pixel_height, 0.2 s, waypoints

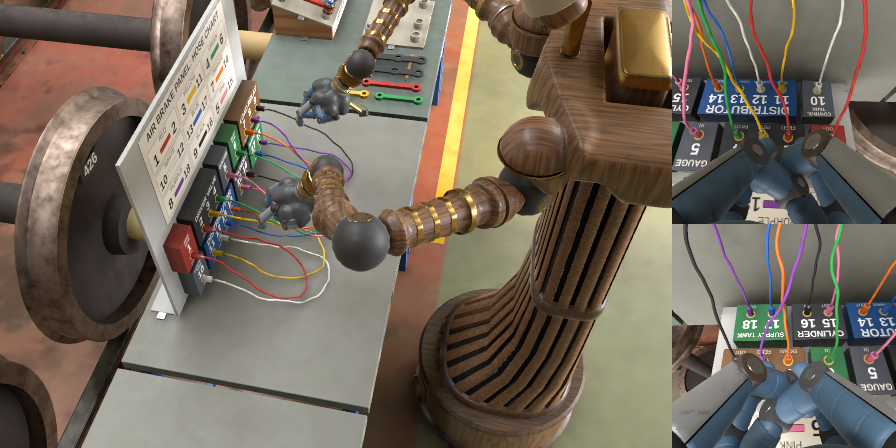R -143 1439 1611, -57 82 10, -71 -43 -56, 0, tips 0 28 134, -29 2 100, 0 27 179, -27 0 179. L -231 1439 1213, -56 82 15, 41 43 -80, 0, tips 0 -28 134, -29 -2 100, 0 -27 179, -27 0 179. Base. Camera 1705, -3 77 64, 100 4 0

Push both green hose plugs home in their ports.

R316110267499500500500t500507487i504498514m500500500r500500500 L272236266501499500500t500493487i504502513m500500500r501500500 B501500500
